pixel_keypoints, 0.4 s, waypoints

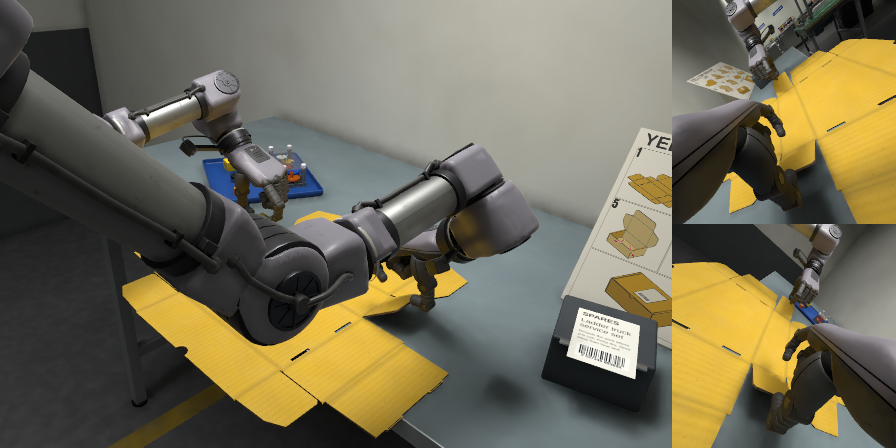R 95 102 817, -13 81 58, -60 -53 60, 30, tips 16 15 108, 24 77 110, 5 44 74, -11 40 66, -27 38 59. L -132 -8 1007, 10 92 38, -80 -15 58, 31, tips 16 -14 108, 24 -77 110, 5 -44 75, -11 -40 67, -27 -37 59. Base. Camera 1317, 4 -88 -47

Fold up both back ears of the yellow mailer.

R561491522550594531532565524t501505499i500500500m500500500r500500500l500500500 L428405478433499472452502475t499494499i500500500m500500500r500500500l500500500 B500500500
